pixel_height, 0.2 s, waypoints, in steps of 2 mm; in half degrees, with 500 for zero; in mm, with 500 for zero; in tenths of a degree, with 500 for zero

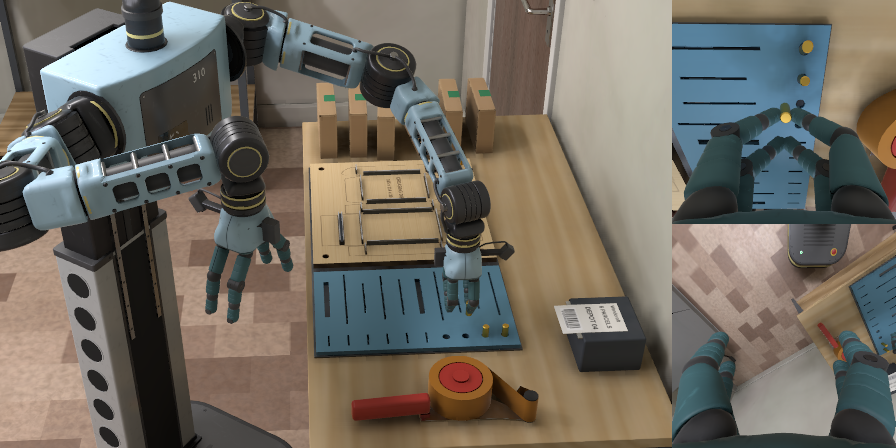R -135 888 1125, 0 100 0, 53 0 85, 112, tips 19 -66 131, 19 66 131, -19 66 131, -19 -66 131. L 206 1185 1437, 1 100 0, 4 0 -100, 7, tips 19 13 130, 19 -10 130, -19 -5 131, -19 6 131. Base. Camera 2056, -1 57 82, 100 2 0

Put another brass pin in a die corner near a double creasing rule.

R250282584500500500500 L463278438500500501493t500492497i500512495m500516492r500485493 B500500500
